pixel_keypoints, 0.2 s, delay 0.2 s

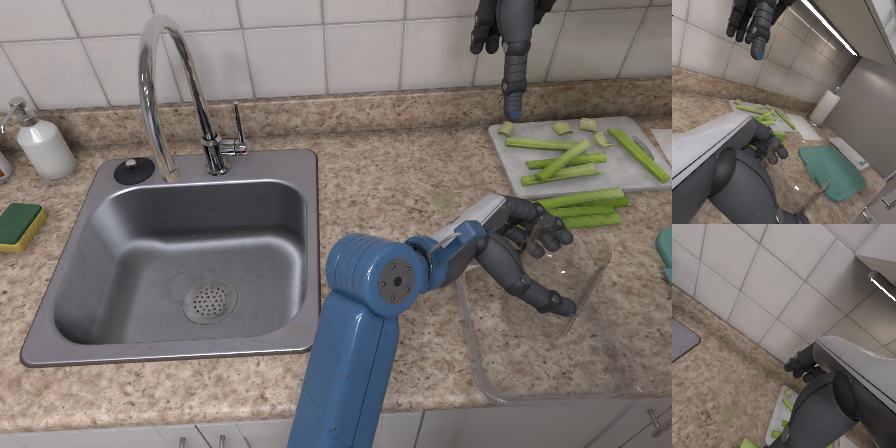R 228 -217 685, 4 66 75, -4 -75 66, 136, tips 21 -15 175, 30 148 177, 6 149 178, -18 150 173, -40 147 146. L 292 58 634, 88 44 19, -22 73 -65, 90, tips 20 -11 177, 30 -120 178, 6 -124 178, -18 -122 173, -39 -119 155. Camera 674, -4 -66 -75

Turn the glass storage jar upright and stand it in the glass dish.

R679145501 L646516512720622523716535506t502471498i499516499m500511499r500504500l500500500
